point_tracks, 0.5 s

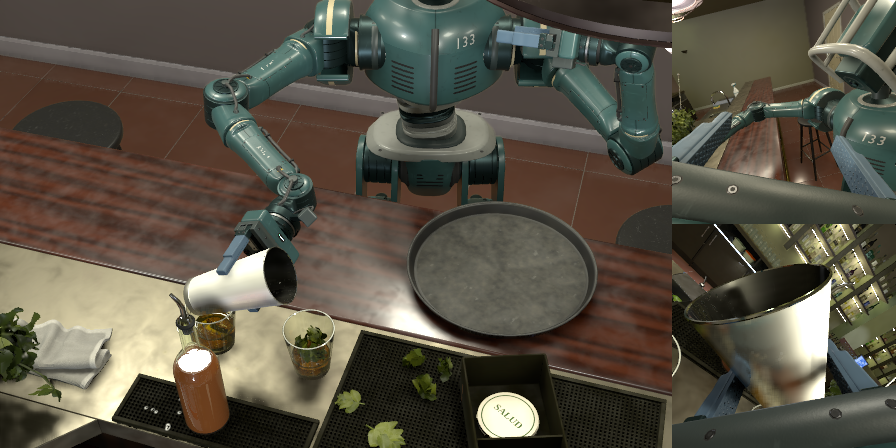R -153 100 1483, -41 72 -56, -49 -69 -53, 80. L 309 -330 1613, -90 -20 38, 42 -24 87, 110. Camera 1260, -4 -73 -68
0: (273.2, 231.5, 1.551)
1: (256.0, 305.8, 1.510)
2: (222.3, 264.9, 1.457)
10: (581.3, 42.2, 1.568)
11: (521.2, 31.2, 1.670)
12: (502.3, 35.9, 1.556)

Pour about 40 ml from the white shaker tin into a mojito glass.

0: (273.4, 231.2, 1.550)
1: (254.6, 303.5, 1.507)
2: (224.3, 266.6, 1.459)
10: (581.3, 42.0, 1.568)
11: (521.2, 30.9, 1.671)
12: (502.4, 35.6, 1.557)
